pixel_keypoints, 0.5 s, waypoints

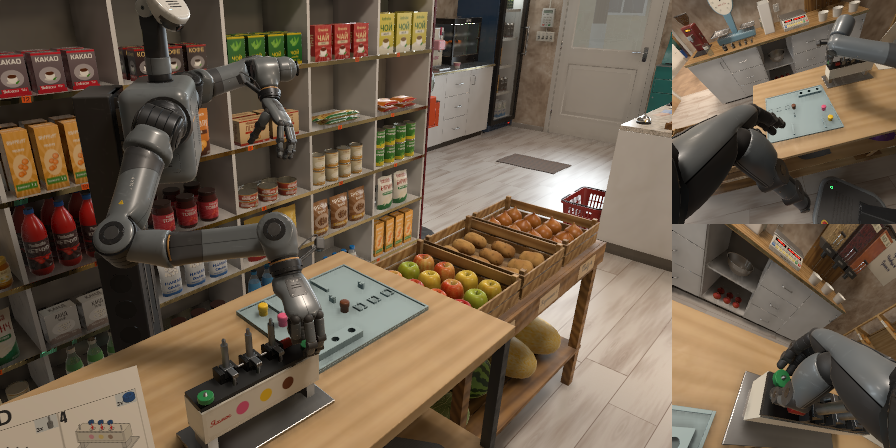R -55 228 1036, 0 92 40, 43 36 -83, 29, tips 17 24 123, 26 70 125, 6 69 125, -13 40 67. L -194 -216 1502, -34 92 21, -80 -40 45, 96, tips 17 13 122, 29 -106 123, 6 -107 125, -18 -107 121. Base. Camera 1616, 0 -92 -40

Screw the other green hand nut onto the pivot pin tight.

R470593500466670487476677512t501519495i499486496m500488496r500500500 L444323500 B500500500
